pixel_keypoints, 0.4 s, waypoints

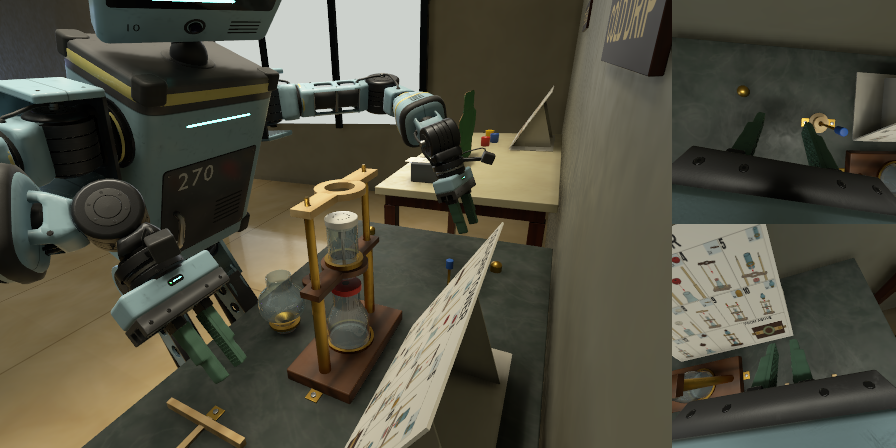R -125 157 417, 61 79 -1, -51 38 -77, 18. L 305 -2 857, 35 92 15, -63 36 -69, 52. Base. Camera 519, -7 -92 -39

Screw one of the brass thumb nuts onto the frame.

R326580499 L632478601650548602650530609
